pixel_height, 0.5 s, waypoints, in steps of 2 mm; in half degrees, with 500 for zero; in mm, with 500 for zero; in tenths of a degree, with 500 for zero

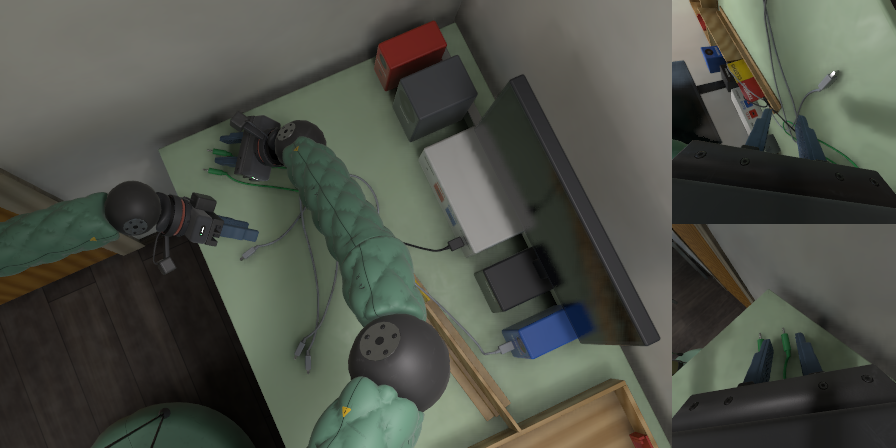R -189 1300 347, -72 68 14, 20 1 98, 32. L -139 1237 183, 81 58 -9, -49 75 44, 34. Base. Camera 2133, 2 99 16, 100 -2 0

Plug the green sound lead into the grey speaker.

R220150408501502500500 L245230448 B500500500
